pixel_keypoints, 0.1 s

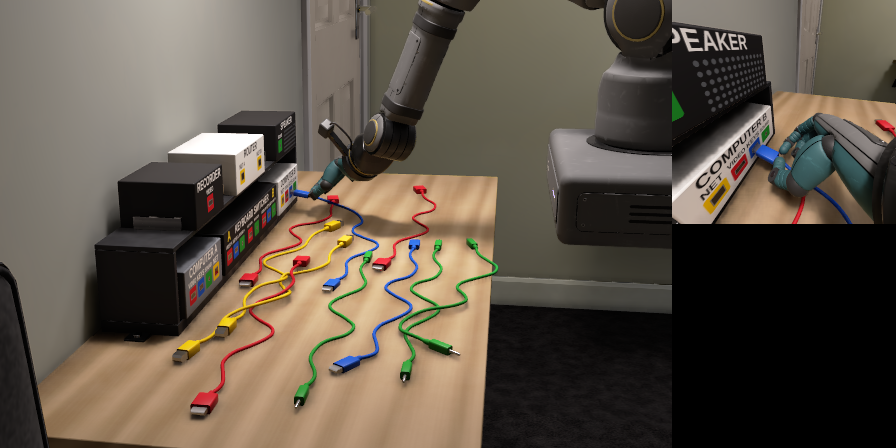R -41 -47 1533, -70 64 32, 17 -28 95, 1, tips 14 28 91, 15 47 92, 5 37 62. Base. Camera 1165, -1 -96 -28

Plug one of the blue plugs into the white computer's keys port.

R524385500473458502475455498t502509495i502492494m500500497 B500500500
